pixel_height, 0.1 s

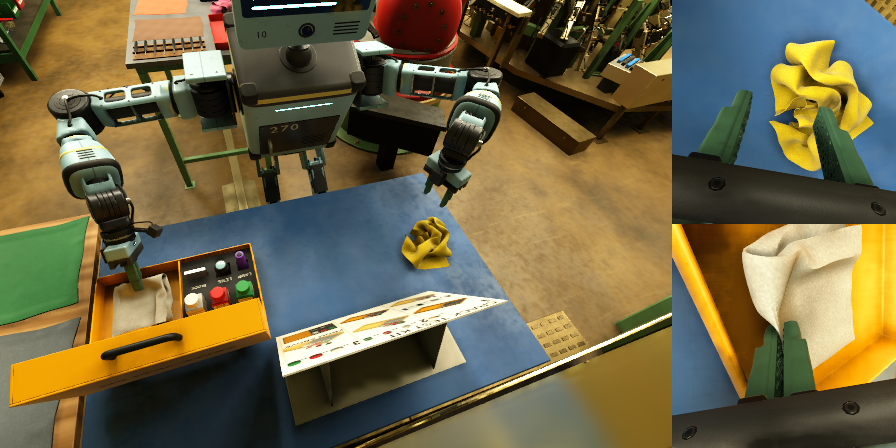R -450 778 377, 19 82 -54, 26 -58 -77, 3. L 326 681 631, 0 100 1, 62 1 -78, 50. Base. Camera 812, 5 80 60, 100 -6 0

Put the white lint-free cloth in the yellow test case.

R138284035500500500510
